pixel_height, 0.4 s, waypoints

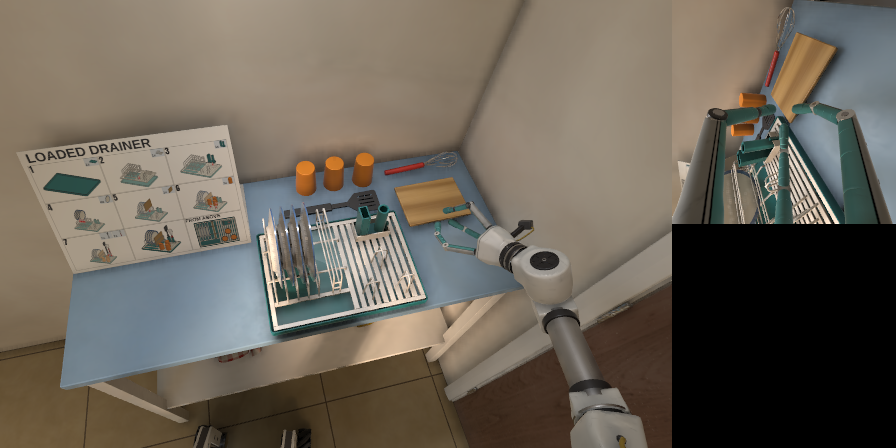R 305 803 530, -37 54 75, 5 82 -57, 28, tips 0 -21 199, 18 10 199, -18 10 199. Base. Camera 899, 4 84 54, 100 -5 0

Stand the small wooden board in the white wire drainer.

R446225035518483486500i500500500m500500500 B500500500
